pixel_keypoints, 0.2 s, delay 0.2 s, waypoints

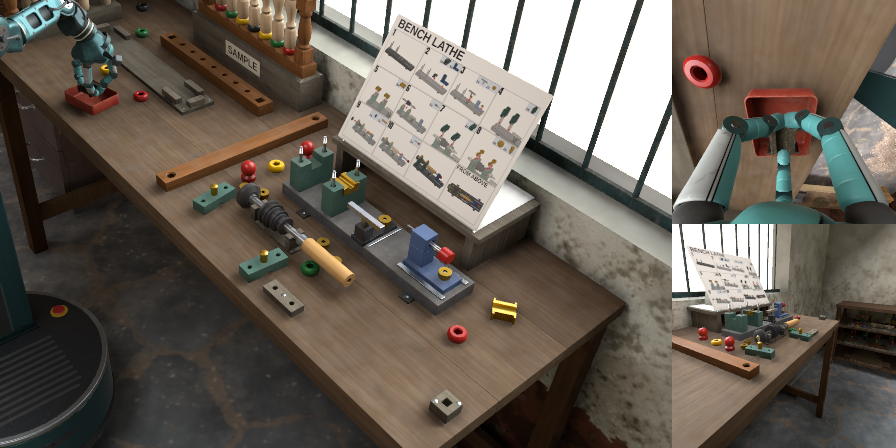R -606 -338 1988, -10 77 63, -92 17 -36, 28, tips 0 -6 149, 6 3 150, -46 27 152. Base. Camera 1093, 7 -77 -64

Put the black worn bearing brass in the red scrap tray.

R258249508269312507256314509t500517488i474485478m537478488 B500500500
